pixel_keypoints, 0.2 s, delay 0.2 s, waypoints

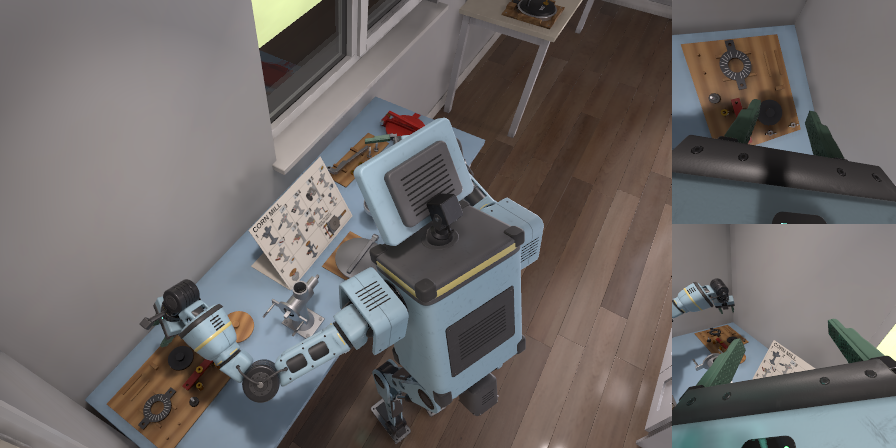R 104 -187 1406, -99 12 1, -12 -97 22, 110. L -513 318 1400, -50 61 62, -49 -78 38, 60. Base. Camera 1561, -1 -60 -80

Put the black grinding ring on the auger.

R575396500 L336632502316639506332689496 B499500500
